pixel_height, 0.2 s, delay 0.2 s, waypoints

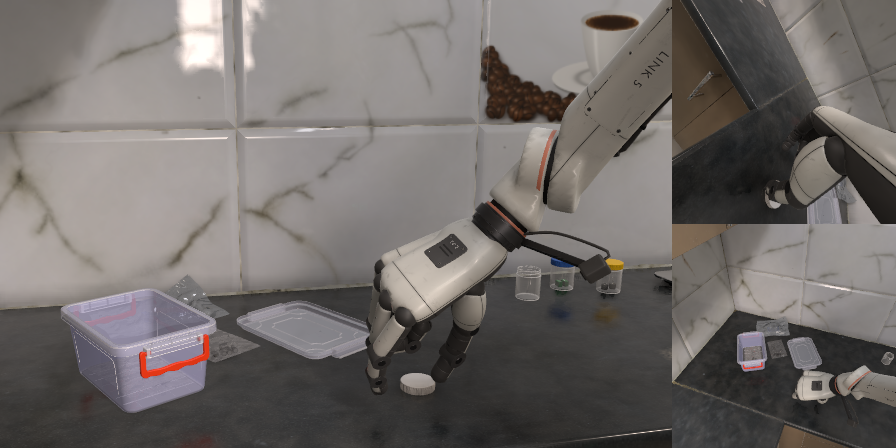R 90 352 763, -15 94 31, -91 -1 -42, 39, tips 22 25 177, 21 108 178, 9 62 105, -14 57 94, -30 56 85. Camera 395, 0 22 98, 100 0 0

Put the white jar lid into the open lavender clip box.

R420361040500510500499i500500500m500499500r500499500l501499500
